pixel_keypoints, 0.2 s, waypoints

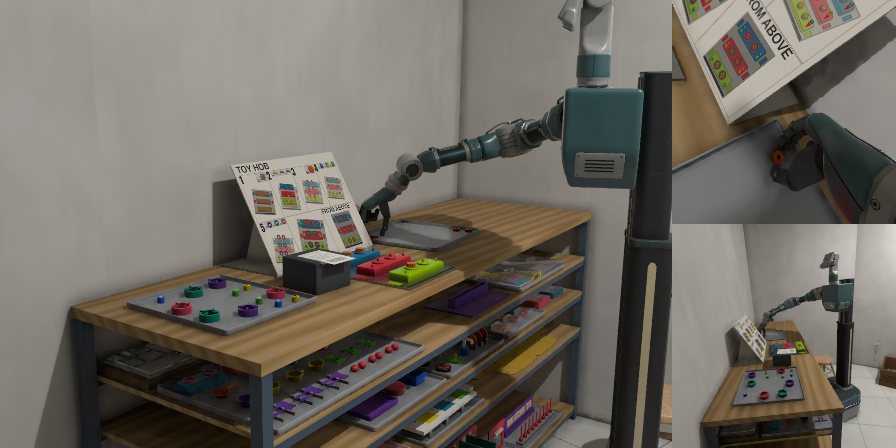R 116 24 2232, 1 98 20, -100 0 6, 31, tips 15 24 125, 24 70 125, 6 70 126, -10 40 66, -22 39 59. Base. Camera 484, 0 -98 -20

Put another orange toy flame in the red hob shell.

R537454500545512500529512500t500500500r500500500l500500499
